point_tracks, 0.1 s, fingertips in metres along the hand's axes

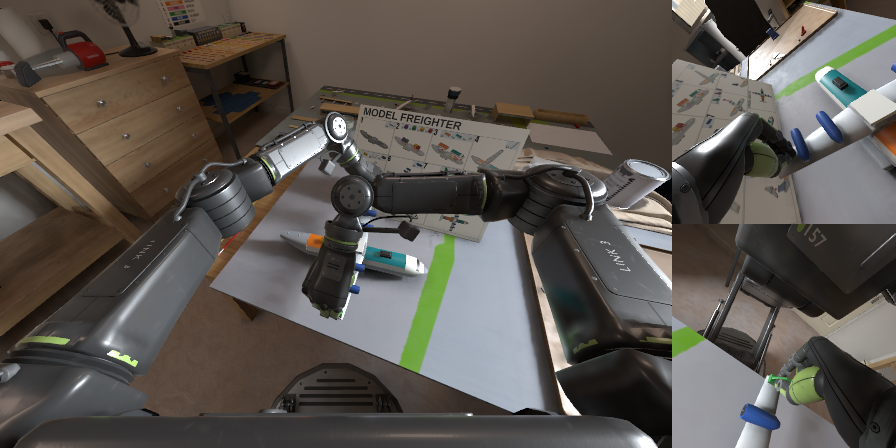R -1 164 433, -4 70 71, -32 66 -68, 0, tips 16 41 123, 17 53 125, 7 45 63, -10 43 56, -22 42 51. L 86 -56 631, 1 65 76, -97 -17 16, 0, tips 15 -45 123, 24 -47 124, 6 -47 124, -10 -42 58, -21 -41 53. Base. Head 0 49. Camera 533, 0 -65 -76
0: (337.4, 274.7, 0.348)
1: (336.0, 303.5, 0.440)
2: (332.6, 313.0, 0.426)
3 thumb: (0.016, 0.041, 0.123)
4 index: (0.017, 0.053, 0.125)
5 middle: (0.007, 0.045, 0.063)
6 ring: (-0.010, 0.043, 0.056)
7 little: (-0.022, 0.042, 0.051)
10: (370.2, 167.3, 0.540)
11: (362.1, 202.4, 0.633)
12: (369.2, 203.5, 0.630)
13 thumb: (0.015, -0.045, 0.123)
14 index: (0.024, -0.047, 0.124)
15 middle: (0.006, -0.047, 0.124)
16 ring: (-0.010, -0.042, 0.058)
17 little: (-0.021, -0.041, 0.053)
base: (0.000, 0.000, 0.000)
head: (-0.001, 0.860)

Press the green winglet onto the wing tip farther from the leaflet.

0: (337.3, 279.2, 0.360)
1: (336.3, 306.5, 0.452)
2: (333.0, 316.0, 0.438)
3 thumb: (0.020, 0.073, 0.108)
4 index: (0.023, 0.022, 0.106)
5 middle: (0.007, 0.045, 0.062)
7 little: (-0.021, 0.041, 0.051)
10: (369.3, 173.4, 0.554)
11: (361.0, 207.0, 0.647)
12: (367.9, 208.2, 0.643)
13 thumb: (0.018, -0.067, 0.111)
14 index: (0.020, -0.037, 0.119)
15 middle: (0.005, -0.037, 0.118)
16 ring: (-0.010, -0.043, 0.056)
17 little: (-0.021, -0.041, 0.052)
